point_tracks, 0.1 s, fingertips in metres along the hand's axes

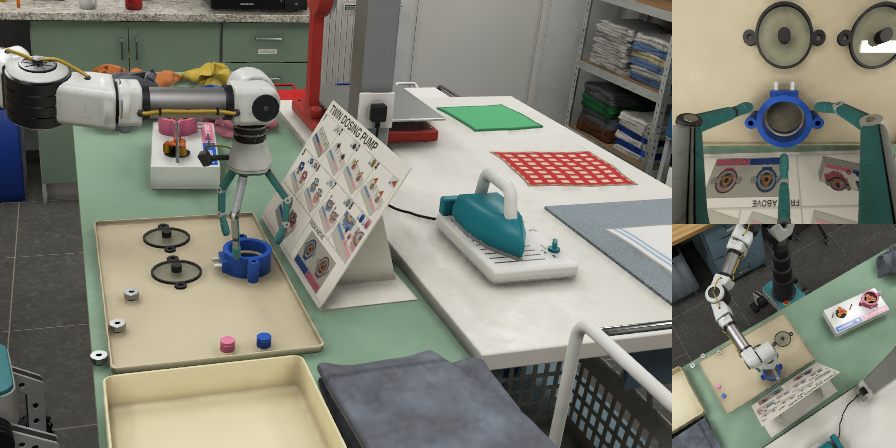R -169 31 1615, -6 91 40, 22 -38 90, 106, tips 0 -60 199, 52 29 200, -51 30 200. Base. Camera 752, 7 -91 -40
0: (247.7, 180.8, 1.567)
1: (235.5, 253.1, 1.559)
2: (256.3, 226.7, 1.672)
3 thumb: (0.000, -0.060, 0.199)
4 index: (0.052, 0.029, 0.200)
5 middle: (-0.051, 0.030, 0.200)
base: (0.000, 0.000, 0.000)

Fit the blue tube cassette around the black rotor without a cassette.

0: (247.7, 182.5, 1.568)
1: (235.4, 254.9, 1.559)
2: (256.3, 228.2, 1.673)
4 index: (0.052, 0.030, 0.200)
5 middle: (-0.052, 0.030, 0.200)
